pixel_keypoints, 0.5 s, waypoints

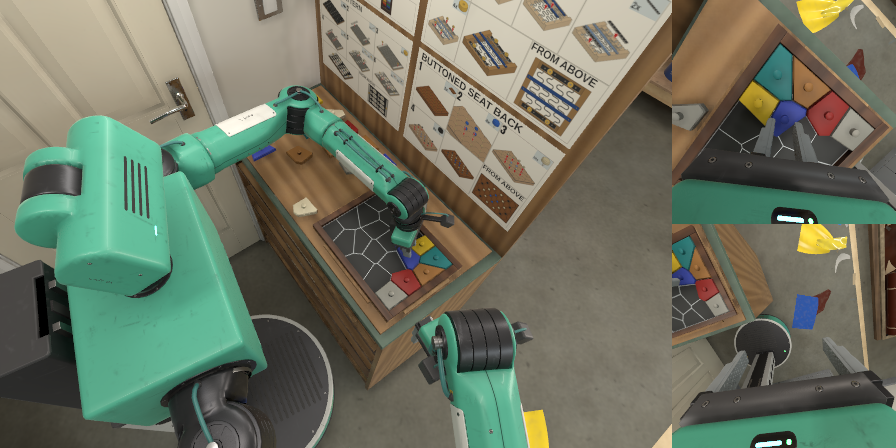R 170 245 627, 2 51 86, 44 77 -47, 110. L 195 62 991, 18 57 80, -44 78 -45, 27. Base. Camera 965, -2 -51 -86

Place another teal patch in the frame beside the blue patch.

R618693500579664500622774500 L532412575531463571537445569 B500500500
